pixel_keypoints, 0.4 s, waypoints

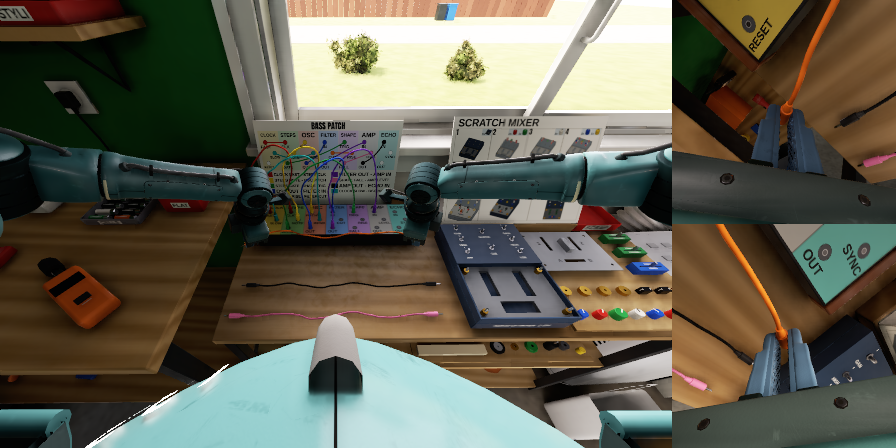R 210 39 600, 22 55 81, 39 -81 44, 9. L -227 42 601, -34 53 78, 44 82 -37, 9. Base. Head 0 46. Camera 558, 0 -70 -72

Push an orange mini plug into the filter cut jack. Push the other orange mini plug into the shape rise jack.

R593485460576523489580514479 L408487464415525493411515482 B500500500 E500500
